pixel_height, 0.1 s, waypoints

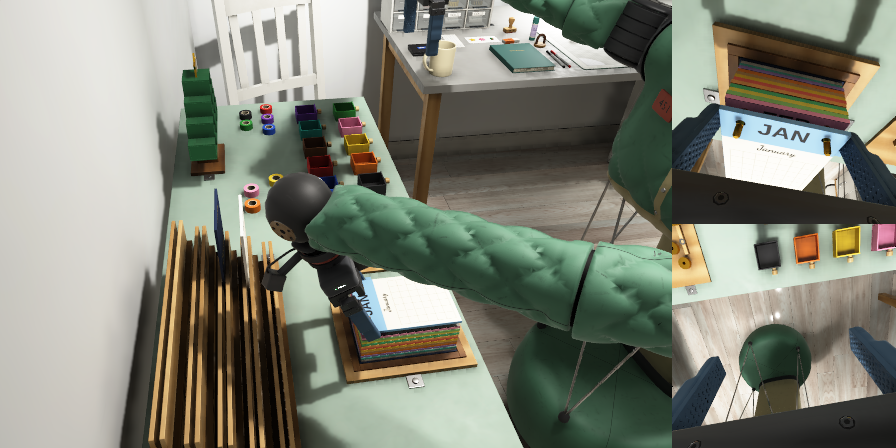R 159 371 1025, 0 100 0, -24 0 97, 110. L 46 610 578, 42 90 7, -16 0 99, 104. Camera 684, 1 62 78, 100 -1 0

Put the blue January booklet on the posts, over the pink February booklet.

R419036314500500500500 L362302074500500501506
